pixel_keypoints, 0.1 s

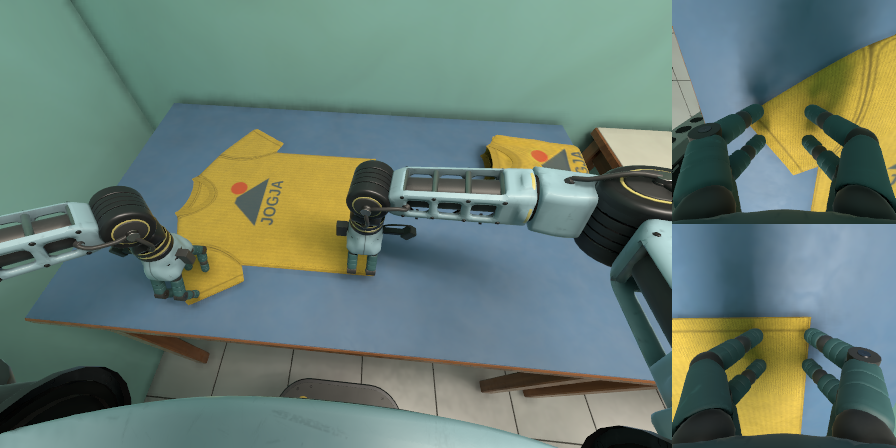R 54 71 611, 0 56 83, -10 83 -55, 40, tips 19 -28 131, 19 28 131, -19 28 131, -19 -28 131. L -300 113 582, 0 56 83, 10 -82 56, 40, tips 19 28 131, 19 -28 131, -19 -28 131, -19 28 131. Base. Head 6 56. Camera 577, 0 -56 -83

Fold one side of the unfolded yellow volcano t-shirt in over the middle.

R528505513524530514523570508t500500500i500500500m500500500r500500500 L327542513362561514350605508t500500499i500500500m500499500r500500500
